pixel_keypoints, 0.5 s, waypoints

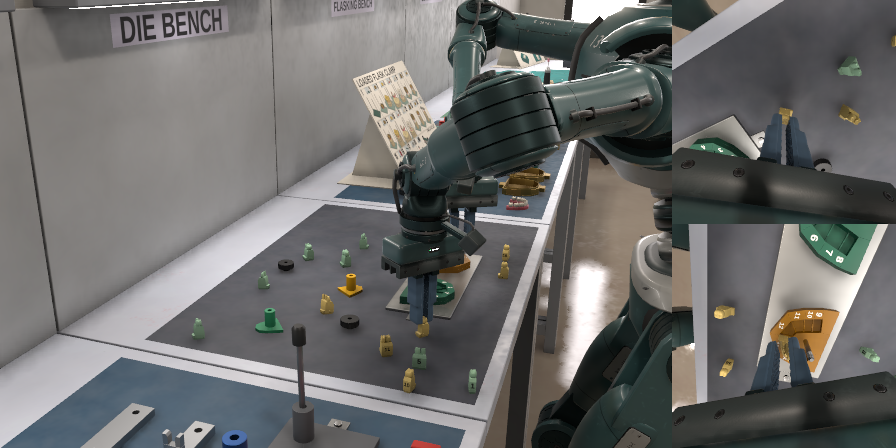R 221 35 1263, 1 95 32, -100 4 -9, 13. L 124 129 1032, 1 95 32, -87 17 -46, 7. Base. Camera 1355, -1 -95 -33

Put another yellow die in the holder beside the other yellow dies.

R623395492632494494610495493 L587510502579628504590623501 B500500500
